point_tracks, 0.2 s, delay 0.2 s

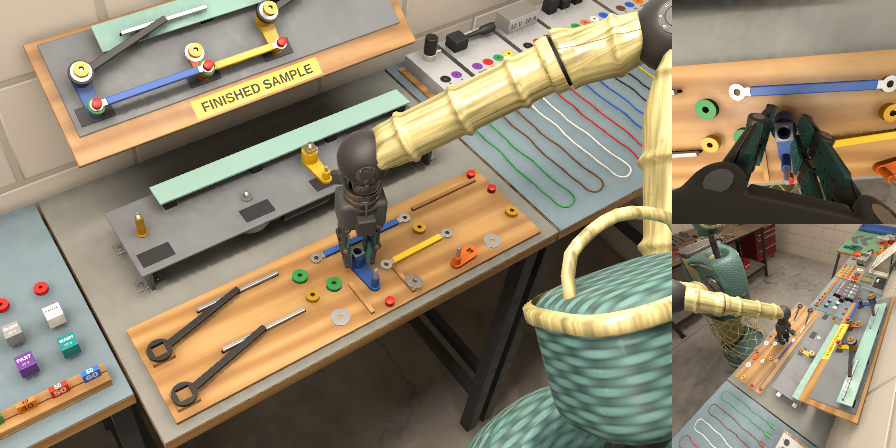R 39 46 1391, -2 66 75, 98 -14 15, 30. Camera 1120, 3 -66 -75
0: (359.6, 203.7, 1.300)
1: (342.9, 250.6, 1.387)
2: (369.8, 246.6, 1.395)

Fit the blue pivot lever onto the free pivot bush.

0: (359.7, 194.1, 1.283)
1: (350.9, 240.9, 1.371)
2: (361.9, 239.3, 1.375)
